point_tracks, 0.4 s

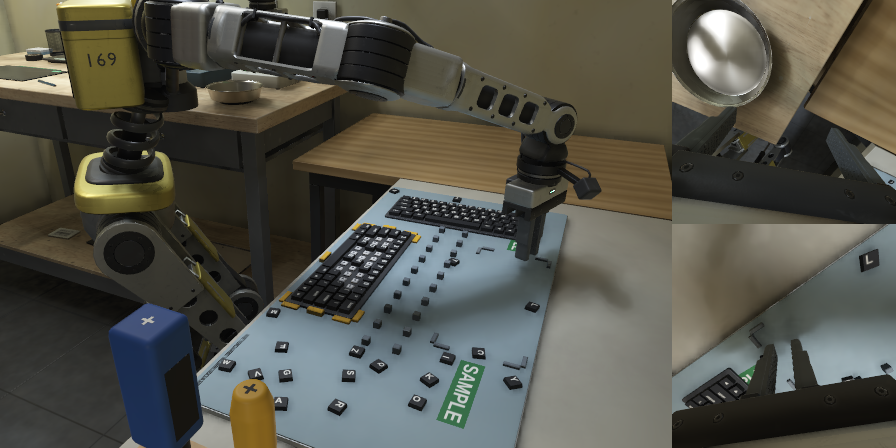R 306 40 882, 0 91 42, -73 29 -62, 18. L -174 -403 1361, 0 90 43, 98 8 -18, 110. Base. Camera 452, 0 -90 -43
0: (537.7, 177.6, 0.831)
1: (532.4, 244.4, 0.894)
2: (520.1, 252.1, 0.870)
10: (261.7, 7.8, 1.310)
11: (290.0, 60.7, 1.350)
12: (239.5, 59.1, 1.372)
base: (0.000, 0.000, 0.000)

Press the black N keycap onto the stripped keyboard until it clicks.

0: (537.2, 172.1, 0.844)
1: (531.7, 238.2, 0.907)
2: (520.3, 245.9, 0.883)
10: (261.8, 7.8, 1.310)
11: (290.0, 60.7, 1.350)
12: (239.6, 59.1, 1.372)
